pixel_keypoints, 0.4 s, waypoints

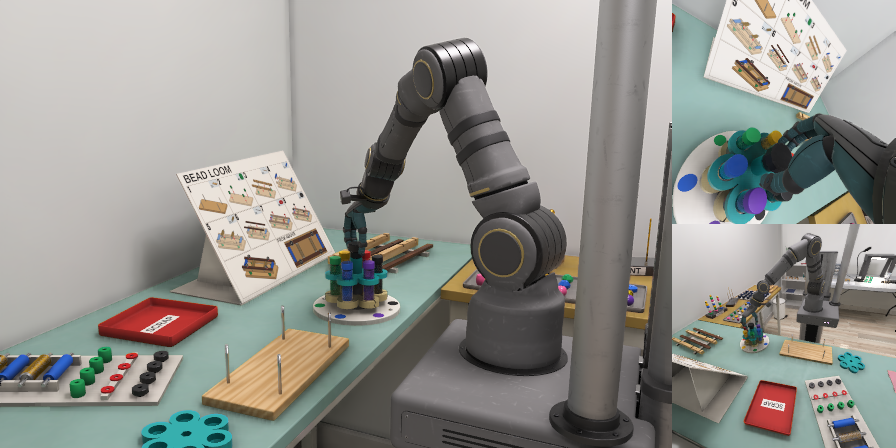R 42 46 1365, 0 98 22, -35 -20 91, 44, tips 13 11 104, 18 68 106, 3 68 106. Base. Camera 501, -1 -97 -23

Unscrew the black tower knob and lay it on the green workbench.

R520445501512534506526525498t501500500i500500500m500500500 B500500500
